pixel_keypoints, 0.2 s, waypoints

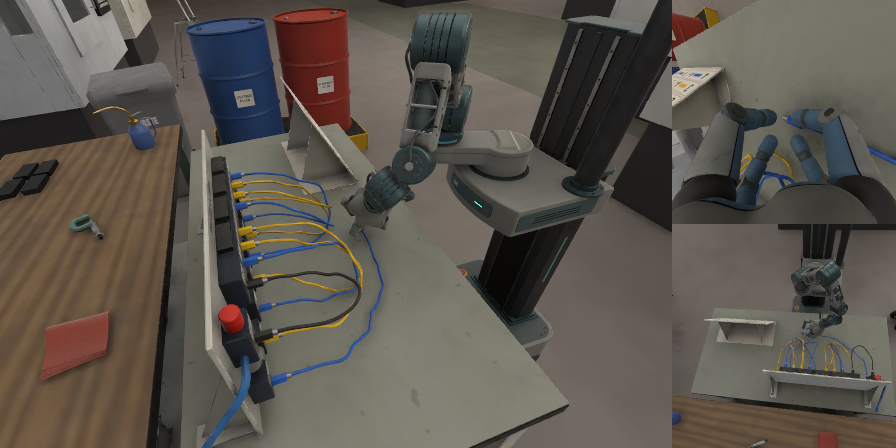R 71 -20 924, -13 20 97, -50 83 -24, 33, tips 0 -27 158, 26 0 158, 0 26 158, -26 0 158. Base. Camera 632, -6 -76 -65

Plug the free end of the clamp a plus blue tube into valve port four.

R534477513529479513519506510t500500500i500500500m500500500r500500500 B500500500
